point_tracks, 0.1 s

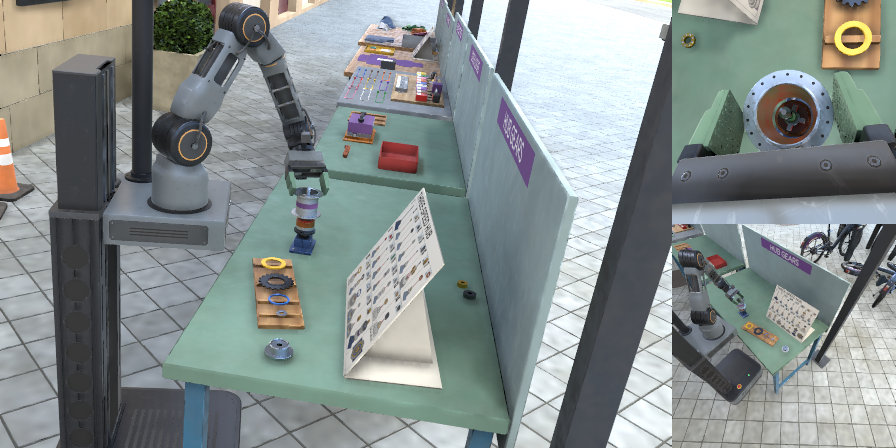R -71 -93 1803, 18 87 -45, -94 2 -34, 79. Base. Camera 1617, 11 -92 -37
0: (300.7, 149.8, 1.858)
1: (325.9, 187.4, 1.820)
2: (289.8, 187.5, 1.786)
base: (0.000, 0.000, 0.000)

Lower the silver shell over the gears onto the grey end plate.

0: (300.5, 152.1, 1.860)
1: (323.8, 189.7, 1.821)
2: (291.4, 189.8, 1.790)
